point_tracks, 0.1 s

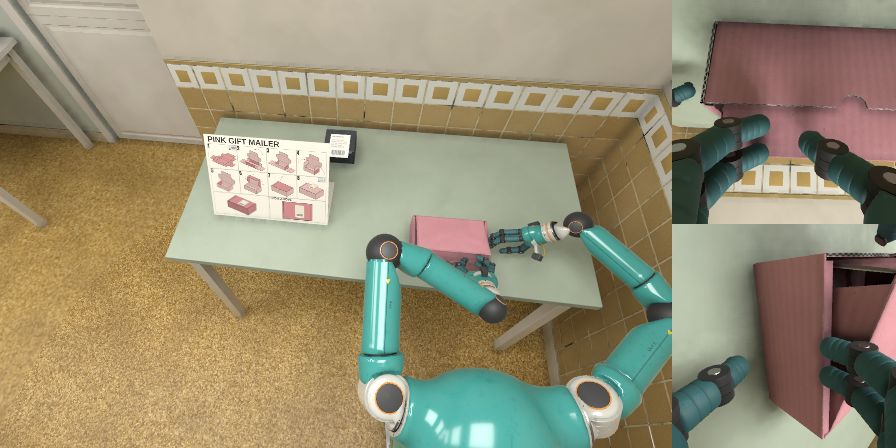R 521 72 1219, -65 30 70, -75 -42 -51, 50, tips 0 -34 145, 12 33 147, -12 33 147. L 413 114 1151, 12 -41 91, -99 -10 8, 20, tips 0 19 145, 12 -18 146, -12 -18 147. Base. Camera 1174, -3 -51 -86
0: (535.5, 235.1, 1.135)
1: (503.2, 249.7, 1.237)
2: (491.6, 241.2, 1.201)
3: (0.000, -0.034, 0.145)
4: (0.012, 0.033, 0.147)
5: (-0.012, 0.033, 0.147)
10: (480.4, 282.3, 1.042)
11: (464.6, 259.9, 1.153)
12: (478.1, 261.3, 1.149)
13: (0.000, 0.019, 0.145)
14: (0.012, -0.018, 0.146)
15: (-0.012, -0.018, 0.147)
base: (0.000, 0.000, 0.000)

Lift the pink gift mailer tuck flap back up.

0: (534.0, 235.7, 1.140)
1: (501.2, 249.7, 1.238)
2: (491.9, 243.1, 1.211)
4: (0.012, 0.029, 0.146)
5: (-0.012, 0.029, 0.146)
10: (481.9, 279.8, 1.034)
11: (465.5, 255.0, 1.140)
12: (479.9, 256.4, 1.137)
13: (0.000, 0.019, 0.146)
14: (0.012, -0.018, 0.147)
15: (-0.012, -0.022, 0.148)
